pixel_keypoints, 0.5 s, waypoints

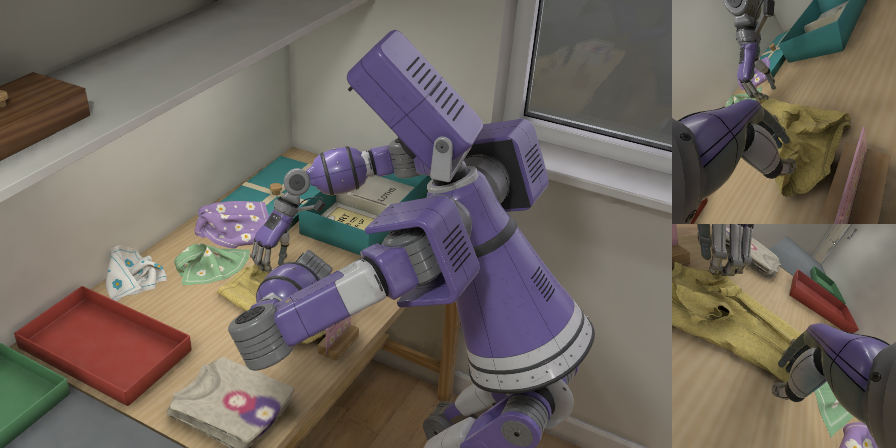R -156 104 2092, 0 83 55, -68 41 -61, 26, tips 15 26 124, 21 68 125, 4 67 125, -13 68 122. L -74 203 1895, 0 83 56, 35 52 -78, 26, tips 15 -26 124, 21 -67 125, 4 -68 125, -13 -68 121. Base. Camera 1281, 0 -83 -55

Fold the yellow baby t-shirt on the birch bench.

R455511483463565482452575484t500500500i500499500m500500500r500500500 L466576505471646504464628504t500501500i500499500m501499500r500500500 B500500500
